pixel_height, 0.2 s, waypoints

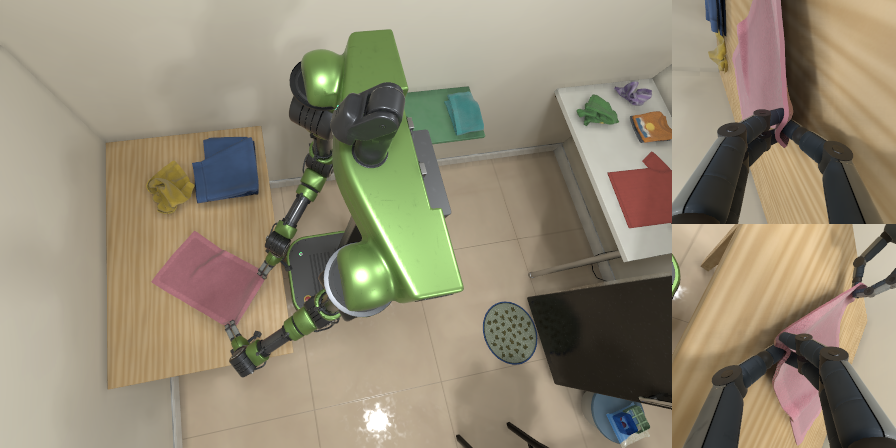R -166 1474 220, -44 72 -54, -46 -70 -55, 0, tips 0 -7 145, 12 3 147, -12 4 147. L -280 1474 16, -48 56 67, 33 83 -45, 0, tips 0 4 145, 12 -5 147, -12 -3 146. Base. Camera 1524, 8 95 29, 100 -9 0

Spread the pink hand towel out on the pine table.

R268276034503500497501t500531480i500476486m500473484 L236327035498500500500t500470479i500527484m500523486 B500500500
